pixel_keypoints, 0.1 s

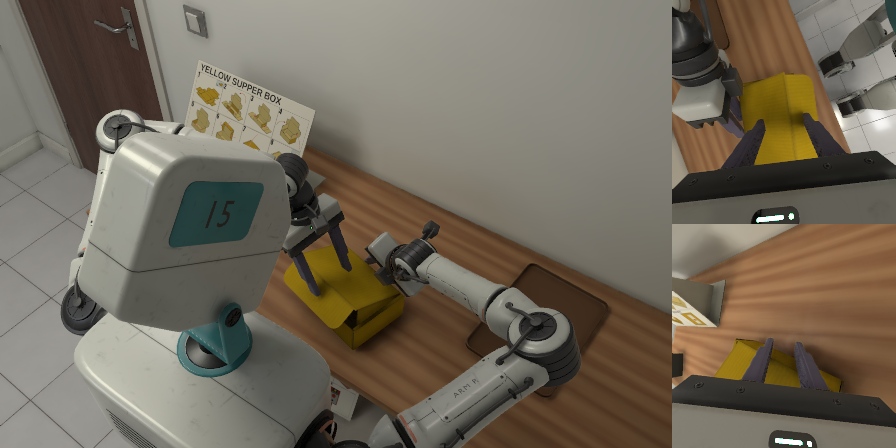R 90 98 1318, -21 13 97, 66 75 4, 40. L -12 105 1203, 28 73 62, -76 57 -33, 71. Base. Camera 1064, 0 -69 -72

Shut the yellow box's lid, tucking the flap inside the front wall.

R556560500 L477506498479591497511554497 B500500500
